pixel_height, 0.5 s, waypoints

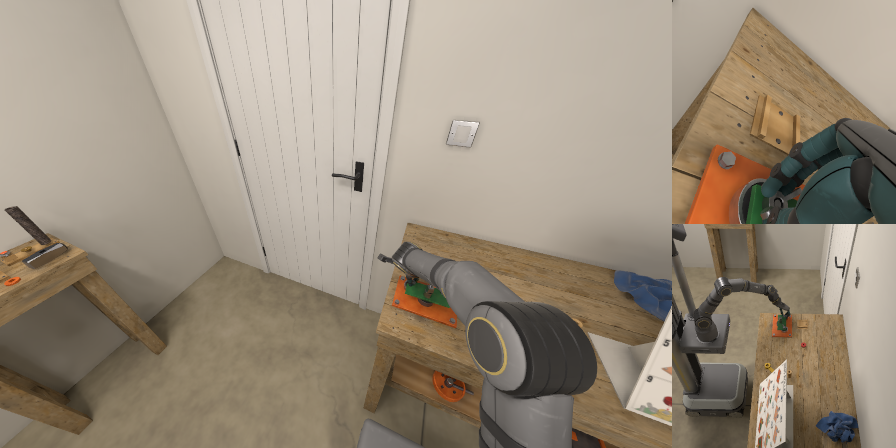R 248 587 477, 0 100 0, 72 0 69, 8, tips 6 27 104, 19 43 103, 6 53 105. Base. Camera 643, 0 60 80, 100 0 0

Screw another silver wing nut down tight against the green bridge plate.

R411279056500527500492t514516495i500501501m499489496 B500500500
